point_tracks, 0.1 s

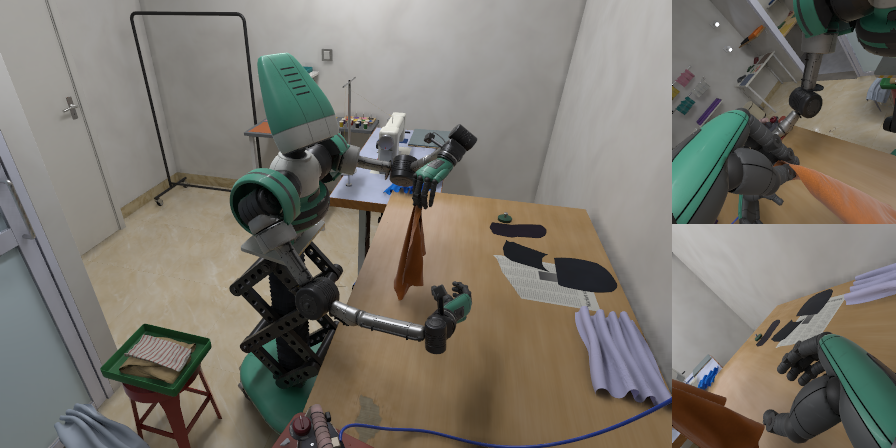R 305 178 1151, -15 -30 94, 99 -9 12, 44, tips 15 17 124, 21 76 125, 4 76 126, -13 77 122, -28 78 110. L 240 -63 1198, -17 91 37, 77 -11 63, 0, tips 15 -43 124, 23 -50 126, 4 -49 126, -13 -47 122, -28 -49 110. Base. Camera 1731, -1 -86 -51
0: (463.5, 308.2, 1.038)
1: (433.6, 288.2, 1.147)
2: (455.6, 285.7, 1.155)
3: (0.015, 0.017, 0.124)
4: (0.021, 0.076, 0.125)
5: (0.004, 0.076, 0.126)
6: (-0.013, 0.077, 0.122)
7: (-0.028, 0.078, 0.110)
10: (428.2, 161.2, 1.154)
11: (419.9, 201.0, 1.205)
12: (415.4, 201.6, 1.192)
13: (0.015, -0.043, 0.124)
14: (0.023, -0.050, 0.126)
15: (0.004, -0.049, 0.126)
16: (-0.013, -0.047, 0.122)
17: (-0.028, -0.049, 0.110)
base: (0.000, 0.000, 0.000)

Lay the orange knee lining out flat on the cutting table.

0: (464.7, 307.5, 1.043)
1: (433.3, 287.8, 1.150)
2: (454.8, 284.7, 1.160)
10: (425.3, 160.9, 1.152)
11: (416.5, 200.4, 1.205)
12: (411.5, 200.7, 1.194)
13: (0.018, -0.071, 0.110)
14: (0.018, -0.032, 0.117)
15: (0.005, -0.041, 0.122)
17: (-0.028, -0.050, 0.109)
